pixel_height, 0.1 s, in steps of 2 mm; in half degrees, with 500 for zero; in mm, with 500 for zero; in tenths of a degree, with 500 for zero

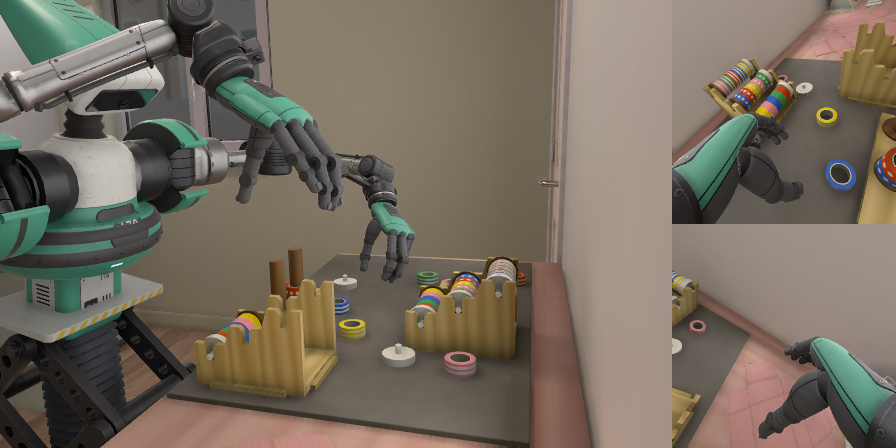R -59 101 662, 0 100 0, 91 0 -41, 96, tips 15 -12 123, 21 106 124, 4 106 125, -13 107 122, -28 104 102. L 67 323 1106, -30 94 -17, -54 -1 84, 64, tips 15 -7 124, 24 -86 125, 6 -86 126, -10 -40 66, -21 -39 60. Base. Camera 1260, -1 20 98, 100 4 0

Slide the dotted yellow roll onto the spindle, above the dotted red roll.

R287195579 L402267469501484499499t500501500i500500500m500500500r500500500l500500500 B500500500
